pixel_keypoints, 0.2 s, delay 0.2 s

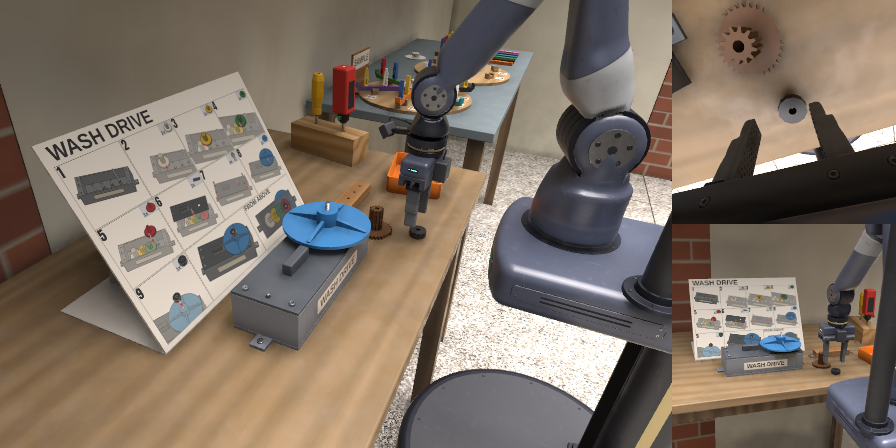R 147 -21 902, -4 86 51, 46 -44 77, 50. Base. Camera 493, 4 -86 -51

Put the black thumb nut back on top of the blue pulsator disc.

R590396510576498509588473509 B500500500
